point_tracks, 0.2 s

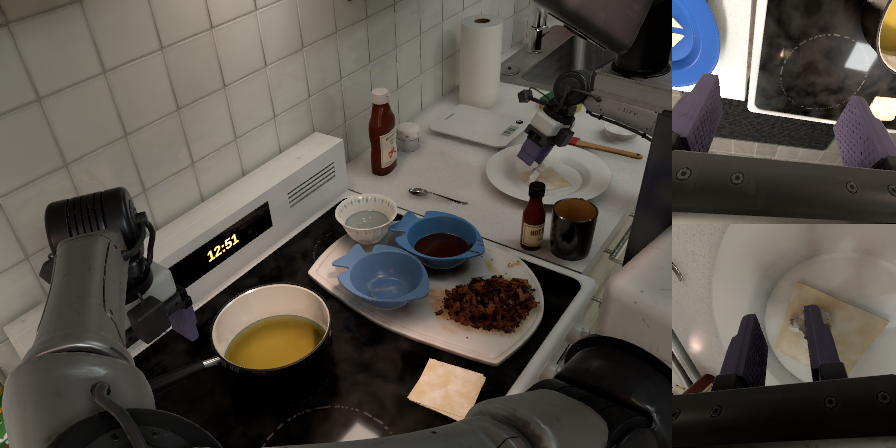R 437 -152 1347, -35 75 55, 72 -15 67, 33. L -211 146 674, 10 81 58, 61 -51 60, 94. Base. Camera 1677, -10 -81 -58
0: (560.7, 108.8, 1.280)
1: (524.4, 155.9, 1.329)
2: (536.5, 154.0, 1.364)
10: (113.1, 272.3, 0.604)
11: (185.4, 322.7, 0.708)
12: (103.5, 388.2, 0.640)
base: (0.000, 0.000, 0.000)

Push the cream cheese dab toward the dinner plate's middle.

0: (564.9, 111.2, 1.274)
1: (526.8, 157.0, 1.326)
2: (539.5, 155.2, 1.361)
10: (113.2, 272.3, 0.604)
11: (185.5, 322.7, 0.708)
12: (103.6, 388.2, 0.640)
